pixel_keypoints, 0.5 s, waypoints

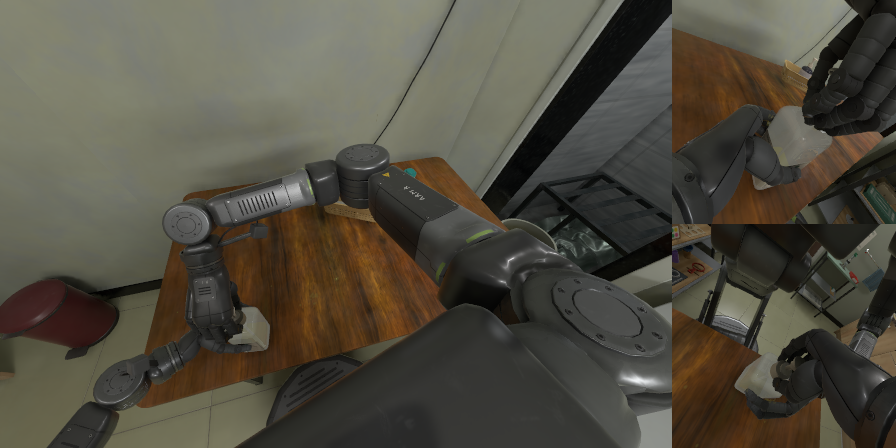R -207 194 466, -1 62 78, 17 77 -61, 23, tips 15 29 123, 21 67 126, 4 66 125, -12 61 122, -28 63 109. L -208 250 535, 90 24 36, 5 78 -62, 60, tips 14 -7 125, 21 -83 126, 4 -83 125, -12 -82 122, -27 -81 109. Base. Head -28 50. Camera 656, 1 -63 -78

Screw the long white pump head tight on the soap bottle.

R378605503407630487395644517t504530488i499477492m501490496r500500500l500500500 L356650500410677509416634492t501469496i499518498m500508499r500505499l500500500 B500500500
